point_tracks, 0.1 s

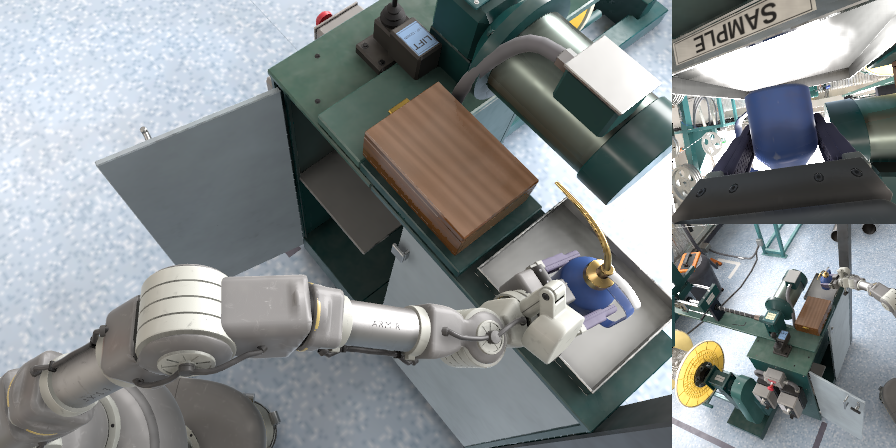R 351 87 833, 84 -24 49, -44 -83 35, 77. Camera 1316, 0 -39 -92
0: (526.0, 311.2, 0.774)
1: (604.8, 315.2, 0.816)
2: (564.6, 255.6, 0.850)

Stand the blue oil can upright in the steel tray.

0: (525.1, 310.0, 0.777)
1: (601.7, 310.5, 0.820)
2: (565.7, 257.3, 0.850)
